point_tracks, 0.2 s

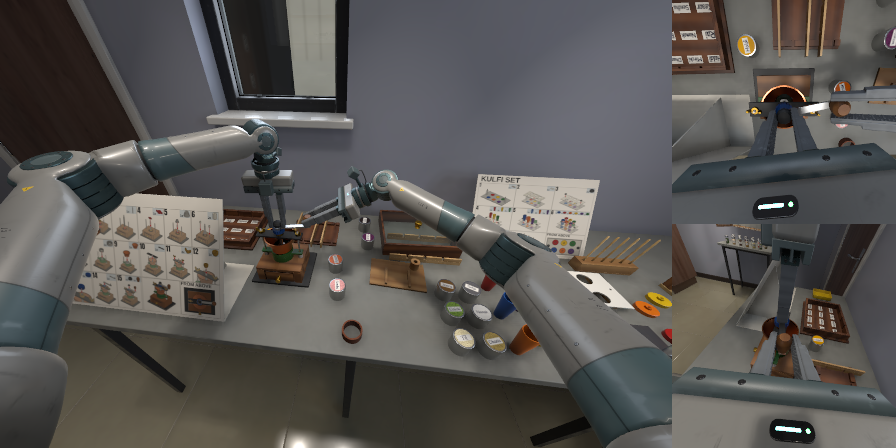R -90 -13 698, -89 36 27, -1 -61 80, 27. L -182 -4 695, 0 79 62, 100 -1 2, 26. Base. Camera 640, 0 -79 -62
0: (340.8, 203.8, 0.666)
1: (305.5, 223.3, 0.680)
2: (307.0, 214.4, 0.717)
10: (269.5, 187.5, 0.621)
11: (283.9, 221.7, 0.696)
12: (268.8, 221.8, 0.695)
base: (0.000, 0.000, 0.000)

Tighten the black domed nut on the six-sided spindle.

0: (340.8, 203.8, 0.666)
1: (306.0, 220.7, 0.690)
2: (306.6, 216.8, 0.706)
10: (269.5, 187.8, 0.621)
11: (278.6, 223.2, 0.690)
12: (274.2, 220.8, 0.699)
